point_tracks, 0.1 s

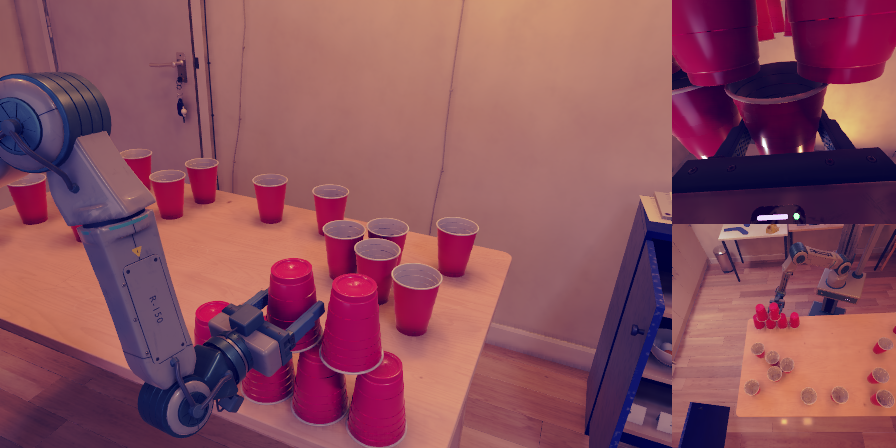R -61 114 792, 60 -46 66, -80 -28 53, 73. Base. Camera 620, 3 -90 -43
0: (236.3, 348.7, 0.712)
1: (318.6, 310.8, 0.767)
2: (271.3, 288.8, 0.816)
base: (0.000, 0.000, 0.000)

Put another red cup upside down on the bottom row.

0: (236.9, 350.0, 0.712)
1: (322.1, 313.1, 0.764)
2: (268.3, 288.5, 0.819)
